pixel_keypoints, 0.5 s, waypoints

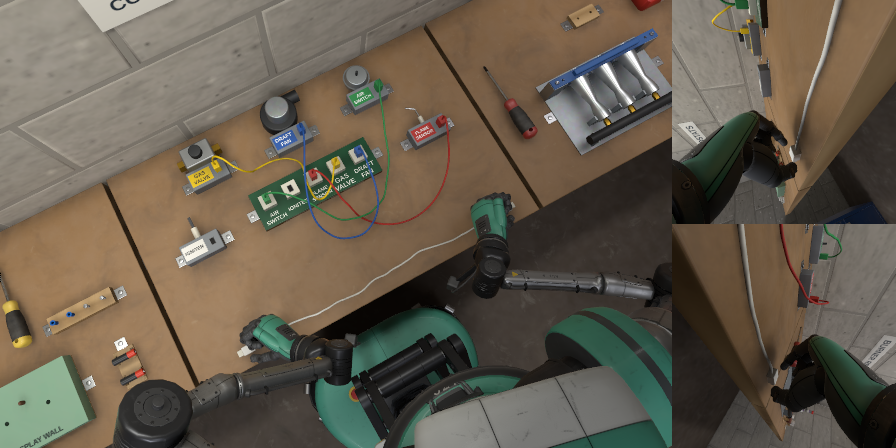R 362 -30 1076, 71 -24 66, -47 -86 19, 17, tips 15 25 124, 15 69 126, 7 44 74, -10 40 66, -21 39 60. L -174 251 1016, -70 50 51, 48 86 -19, 17, tips 15 -25 124, 15 -69 125, 6 -44 74, -10 -41 66, -21 -39 59. Base. Camera 1070, 0 -21 -98

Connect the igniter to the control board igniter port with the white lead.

R634499512667487512661473510t500508500i501488500m500500500r500500500l501500499 L454647513418689513413672510t500491500i500507500m500500500r500500500l500500500 B500499500
